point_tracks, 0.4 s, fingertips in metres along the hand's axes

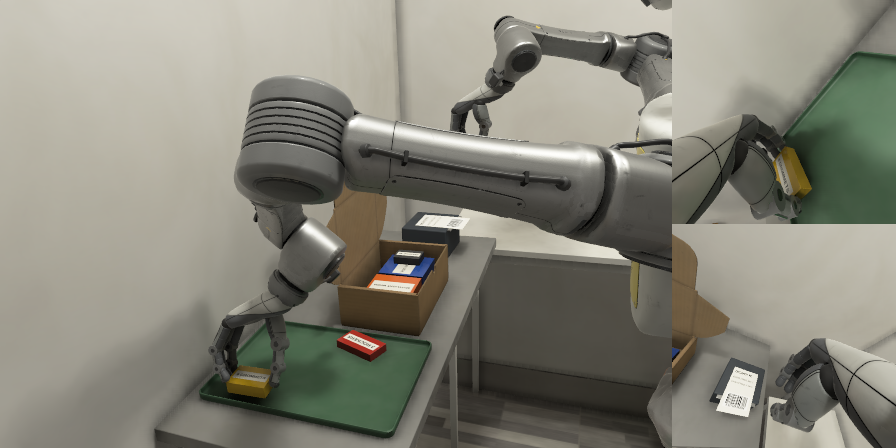R 309 -178 1308, 10 93 34, -72 -17 67, 24, tips 15 31 134, 25 71 135, 6 71 136, -11 71 131. L -134 240 914, -4 100 3, 94 5 -35, 62, tips 12 -11 134, 25 -89 135, 7 -90 136, -11 -84 132. Base. Camera 565, -9 -94 -34
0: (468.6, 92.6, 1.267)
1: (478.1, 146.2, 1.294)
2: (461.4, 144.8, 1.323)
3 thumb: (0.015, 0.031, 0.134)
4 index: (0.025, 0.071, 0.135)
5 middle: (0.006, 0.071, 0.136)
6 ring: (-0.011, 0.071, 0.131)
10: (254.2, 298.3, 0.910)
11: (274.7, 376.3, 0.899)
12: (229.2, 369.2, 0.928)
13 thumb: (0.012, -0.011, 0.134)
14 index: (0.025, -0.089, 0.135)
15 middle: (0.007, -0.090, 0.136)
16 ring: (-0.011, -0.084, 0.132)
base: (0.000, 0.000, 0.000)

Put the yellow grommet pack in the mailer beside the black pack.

0: (468.4, 92.2, 1.264)
1: (478.1, 146.0, 1.291)
2: (461.2, 144.5, 1.320)
3 thumb: (0.015, 0.030, 0.134)
5 middle: (0.006, 0.071, 0.135)
6 ring: (-0.011, 0.072, 0.131)
10: (292.9, 265.6, 0.916)
11: (309.7, 342.2, 0.907)
12: (271.7, 337.4, 0.931)
13 thumb: (0.012, -0.026, 0.133)
14 index: (0.025, -0.081, 0.135)
15 middle: (0.006, -0.084, 0.135)
16 ring: (-0.011, -0.085, 0.132)
